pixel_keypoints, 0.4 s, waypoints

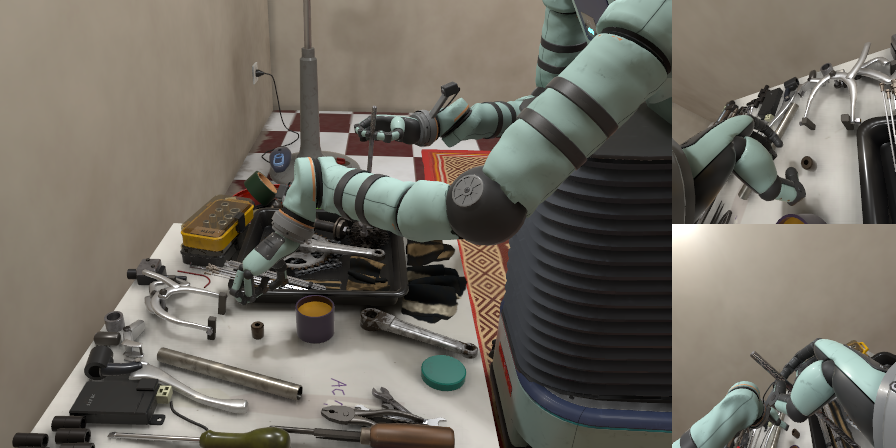R 54 -144 1005, -45 42 -79, -90 -21 40, 0, tips 15 30 90, 16 44 91, 5 38 53. L -117 114 942, -4 83 56, 74 -35 58, 20, tips 13 -17 90, 14 -62 91, 5 -36 63. Camera 969, 0 -89 -46

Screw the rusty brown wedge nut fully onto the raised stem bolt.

R558340500538371499525368501t501508496i502492495m500500500 L413525521430616510406633506t500500500i500500500m500500500
